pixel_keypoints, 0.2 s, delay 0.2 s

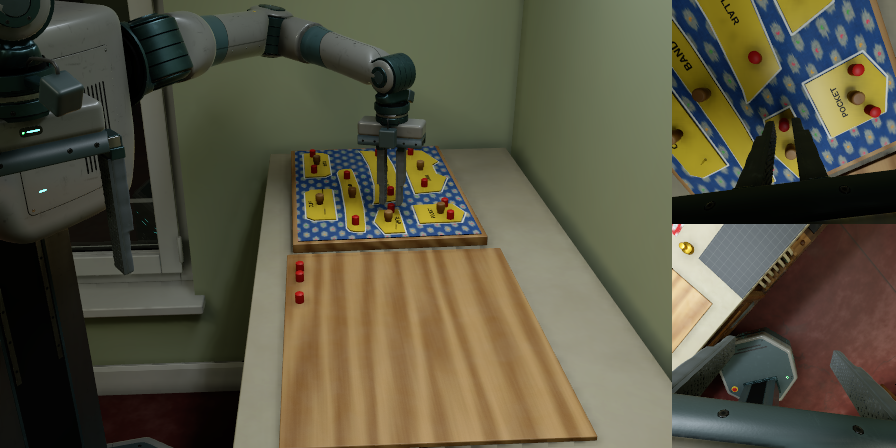R -265 53 716, 2 91 42, -79 27 -55, 128. L 113 -54 1577, 2 91 42, 96 10 -27, 22. Base. Camera 677, -2 -91 -42

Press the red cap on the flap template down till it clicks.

R194403500 L554376499559459501549457498 B500500500
